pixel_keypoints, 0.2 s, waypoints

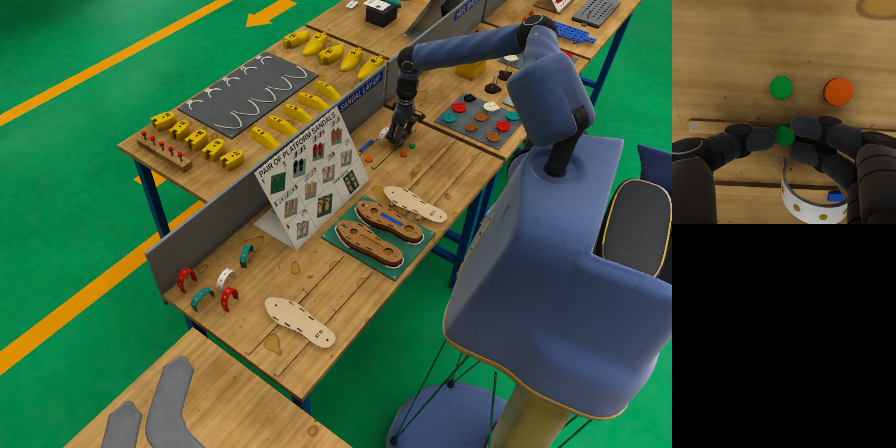R 254 -328 2270, -1 67 74, -61 59 -53, 13, tips 0 -20 158, 15 16 160, -15 17 159. Base. Camera 1484, 0 -67 -74

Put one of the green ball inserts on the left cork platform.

R566336499565371498562375500t500501500i500500500m500500500 B499500500
